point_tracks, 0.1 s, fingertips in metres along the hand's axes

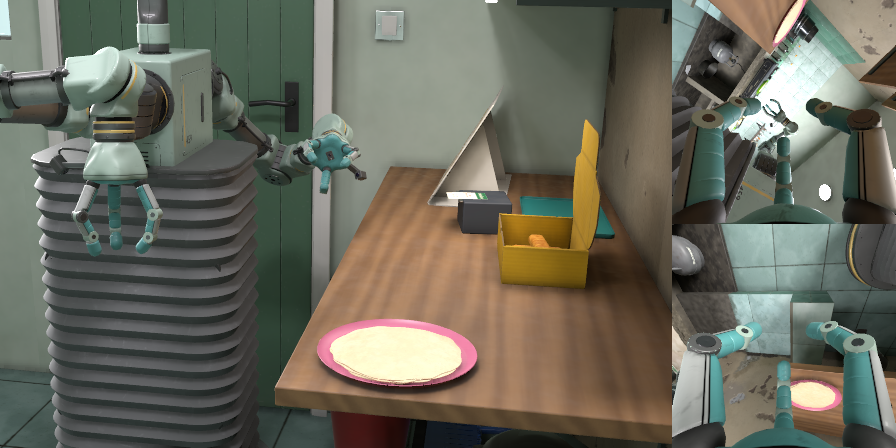R -320 28 1261, 0 99 12, 67 -9 74, 58, tips 0 -37 147, 32 19 147, -32 18 146. L -18 -115 1797, -4 41 -91, 94 -30 -18, 58, tips 0 37 146, 32 -19 146, -32 -19 147. Base. Camera 558, 2 -96 -28
0: (114.1, 160.5, 1.247)
1: (93.9, 245.2, 1.232)
2: (139.0, 239.6, 1.289)
3 thumb: (0.000, -0.037, 0.147)
4 index: (0.032, 0.019, 0.147)
5 middle: (-0.032, 0.018, 0.146)
10: (329.4, 149.5, 1.907)
11: (344.2, 162.5, 1.790)
12: (309.2, 174.1, 1.804)
13 thumb: (0.000, 0.037, 0.146)
14 index: (0.032, -0.019, 0.146)
15 middle: (-0.032, -0.019, 0.147)
base: (0.000, 0.000, 0.000)

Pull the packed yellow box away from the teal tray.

0: (113.0, 139.1, 1.238)
1: (92.7, 224.1, 1.224)
2: (137.9, 219.4, 1.281)
4 index: (0.032, 0.018, 0.147)
10: (329.6, 135.7, 1.898)
11: (344.5, 147.9, 1.782)
12: (309.3, 159.7, 1.796)
14 index: (0.033, -0.019, 0.147)
